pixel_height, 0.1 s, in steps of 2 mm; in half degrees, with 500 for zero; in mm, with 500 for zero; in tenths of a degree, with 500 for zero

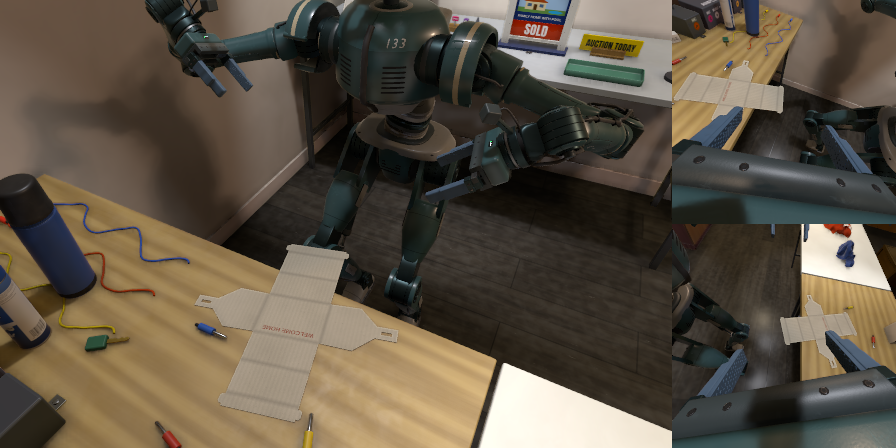R -226 387 871, 62 67 -41, -25 -33 -91, 110. L 174 468 647, -78 57 26, 32 1 95, 110. Base. Camera 1552, -2 67 75, 100 3 0

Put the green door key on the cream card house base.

R233086582 L439176542500500500500 B533500569
